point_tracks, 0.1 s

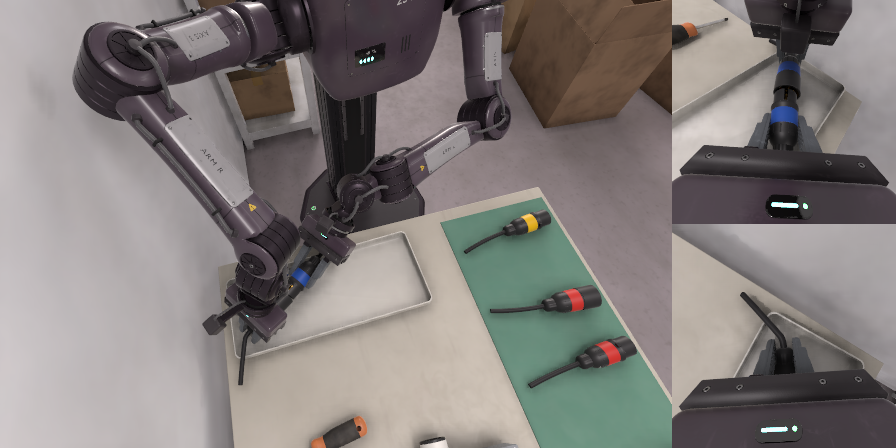R -169 213 725, -26 64 72, -76 -60 27, 23. L -70 109 770, -52 82 26, -78 -57 26, 35. Camera 757, -7 -48 -87
0: (255.9, 300.8, 0.638)
1: (257.5, 337.8, 0.719)
2: (242.4, 323.1, 0.731)
10: (331.2, 228.5, 0.738)
11: (292.2, 266.9, 0.777)
12: (311.8, 282.8, 0.762)

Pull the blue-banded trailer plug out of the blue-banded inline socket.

0: (256.6, 300.4, 0.638)
1: (254.0, 333.6, 0.722)
2: (247.0, 326.8, 0.727)
10: (335.3, 227.5, 0.740)
11: (300.7, 269.8, 0.773)
12: (307.7, 275.8, 0.768)
